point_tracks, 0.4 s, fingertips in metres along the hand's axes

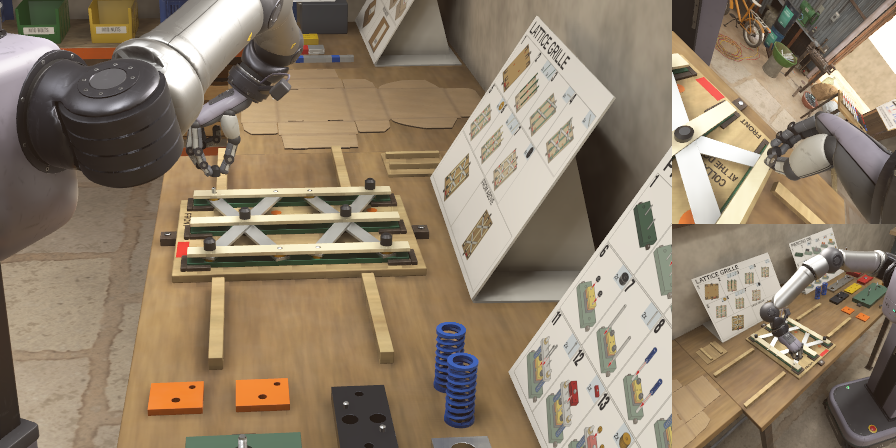R -175 -83 1570, 0 96 29, -100 3 -9, 9, tips 14 26 104, 21 48 105, 6 49 105, -8 36 49. Base. Camera 628, 1 -92 -40
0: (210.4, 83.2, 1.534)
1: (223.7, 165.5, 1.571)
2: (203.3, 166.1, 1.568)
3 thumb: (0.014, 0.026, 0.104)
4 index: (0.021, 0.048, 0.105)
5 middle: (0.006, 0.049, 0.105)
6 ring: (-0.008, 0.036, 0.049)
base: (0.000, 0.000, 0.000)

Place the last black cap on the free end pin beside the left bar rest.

0: (209.0, 93.5, 1.549)
1: (219.0, 174.8, 1.585)
2: (205.2, 175.2, 1.584)
3 thumb: (0.014, 0.033, 0.102)
4 index: (0.019, 0.044, 0.104)
5 middle: (0.005, 0.046, 0.104)
6 ring: (-0.008, 0.035, 0.049)
